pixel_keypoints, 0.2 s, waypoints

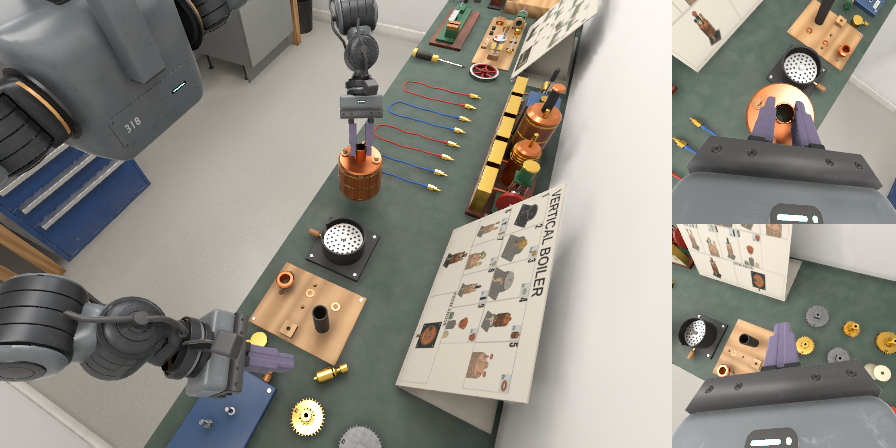R -77 198 499, 72 36 59, 6 82 -57, 0. L 59 -173 825, 2 96 28, -100 1 3, 25. Base. Camera 779, -2 -57 -82

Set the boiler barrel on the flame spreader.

R367686499 L514308457518392456526389461 B500500500
